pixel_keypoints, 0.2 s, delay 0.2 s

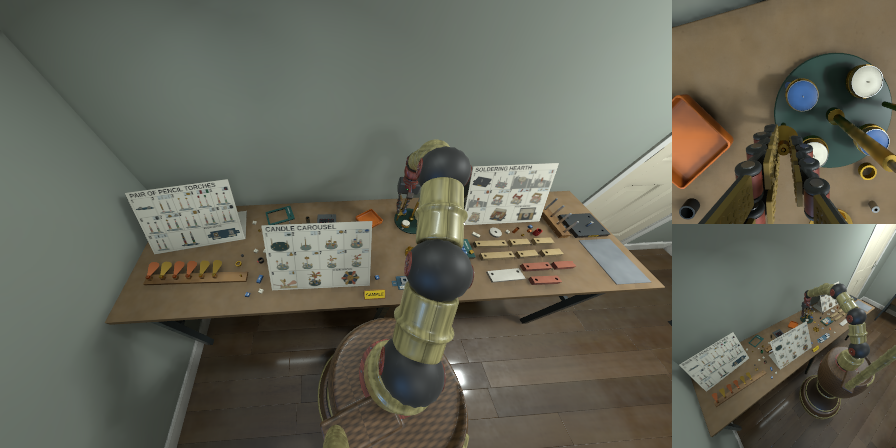R 324 -78 1112, 0 61 79, 99 12 -9, 10. Base. Camera 938, 0 -61 -79

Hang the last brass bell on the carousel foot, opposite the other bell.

R570450505562476504565477505 B500500500
